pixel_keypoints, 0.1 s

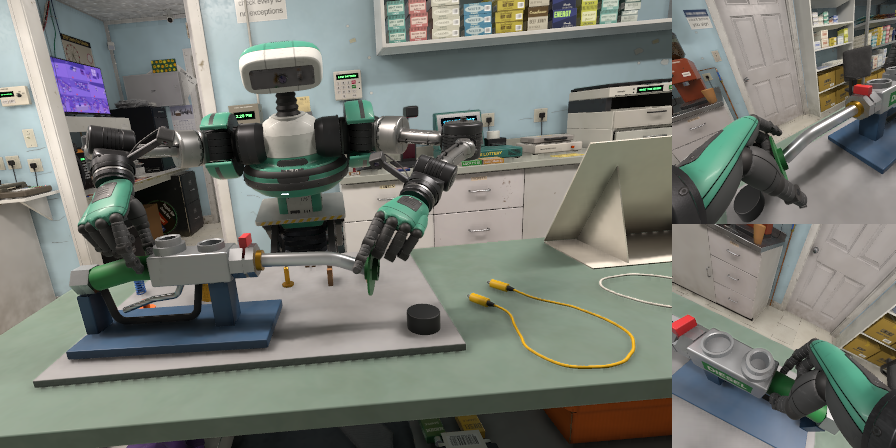R -305 58 605, 35 90 25, 1 26 -96, 19, tips 16 22 124, 16 68 125, 7 45 63, -10 43 56, -22 41 51. L 47 64 600, -47 88 5, 26 8 96, 66, tips 15 8 124, 15 -102 125, 6 -43 75, -10 -40 66, -22 -39 60. Base. Camera 329, -9 -96 -26

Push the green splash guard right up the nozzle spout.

R271449501312549489304557513t502514497i502487496r500500500l500500500 L559457502534561494524563501t500500500i500500501m500500500r500500500l500500500 B500500500
